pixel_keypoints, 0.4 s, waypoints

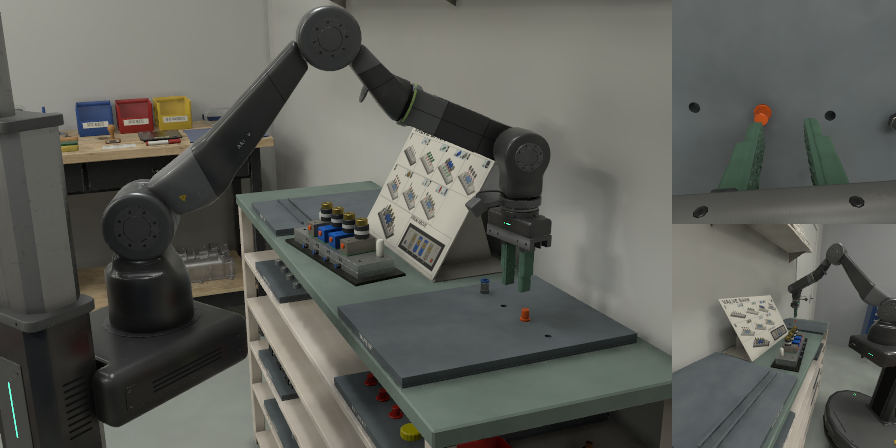R 311 98 1298, 2 96 28, -46 -24 86, 31. Base. Camera 548, -3 -96 -28

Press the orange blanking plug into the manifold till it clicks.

R691495490698603489678590490 B500500500
